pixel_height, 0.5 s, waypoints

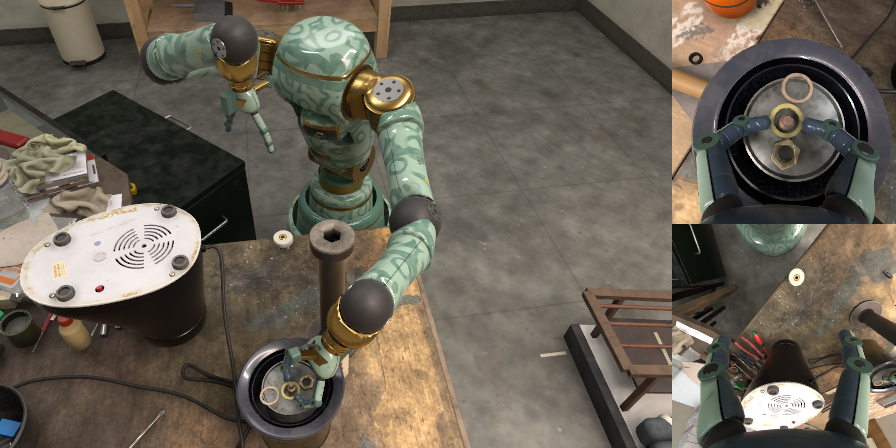R -144 509 686, 0 100 0, 80 0 -59, 83, tips 0 -50 96, 0 49 97. L -59 652 304, -59 75 -31, -48 0 88, 22, tips 0 18 84, 0 -14 85. Camera 776, 0 72 69, 100 -1 0

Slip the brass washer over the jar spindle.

R248137268 L292390122500501501486t500498499i500504498
